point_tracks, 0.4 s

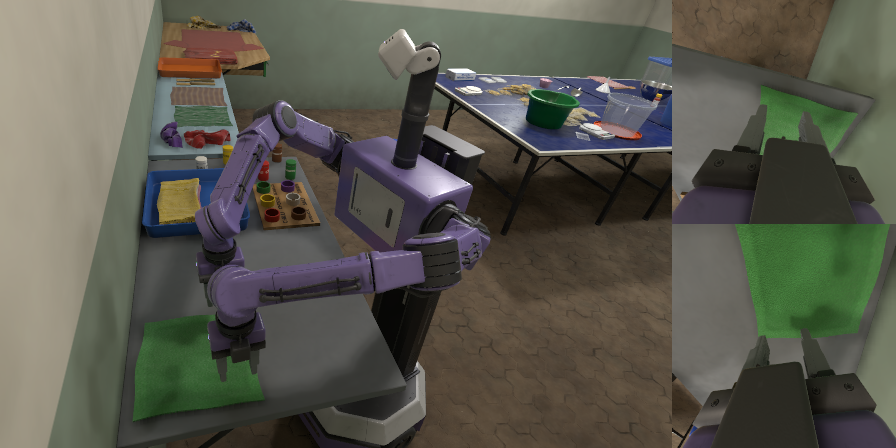R -260 166 961, -11 82 57, -93 12 -35, 47. L -190 279 813, -11 81 57, -93 12 -35, 47. Base. Camera 1632, 11 -82 -57
0: (219.1, 255.2, 0.893)
1: (236.2, 293.1, 0.973)
2: (206.5, 298.4, 0.949)
10: (235.6, 325.5, 0.745)
11: (219.2, 371.6, 0.801)
12: (254.4, 363.3, 0.825)
base: (0.000, 0.000, 0.000)

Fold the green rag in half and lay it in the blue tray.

0: (219.5, 255.4, 0.893)
1: (236.6, 293.3, 0.973)
2: (206.8, 298.6, 0.949)
10: (236.3, 325.5, 0.744)
11: (219.8, 371.7, 0.800)
12: (254.9, 363.4, 0.824)
base: (0.000, 0.000, -0.094)
